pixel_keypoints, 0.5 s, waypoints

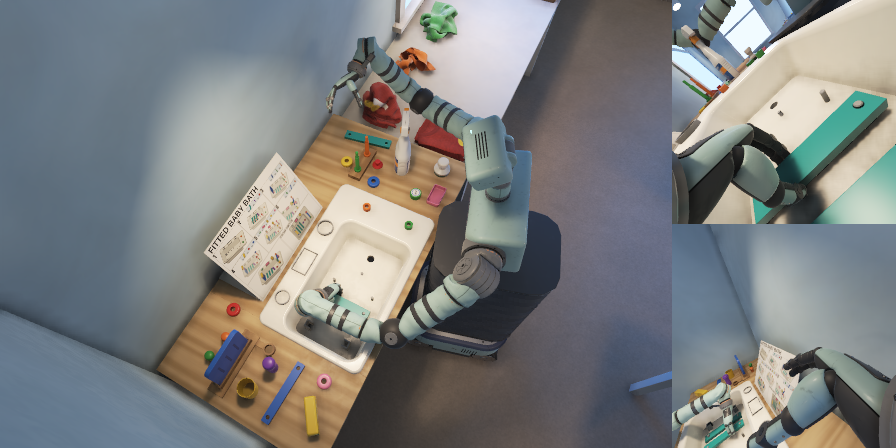R 30 -378 1485, 13 99 0, -99 13 1, 81, tips 12 -9 103, 18 88 104, 3 89 106. L 0 268 1654, 17 49 85, -50 79 -36, 31, tips 12 -15 105, 17 -59 106, 4 -59 105. Base. Camera 1597, -8 -47 -88

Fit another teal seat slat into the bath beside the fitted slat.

R503269500524321500493327500t500500500i500500500m500500500 L493592503496617505502604502t501482496i499510498m500506498 B500500500
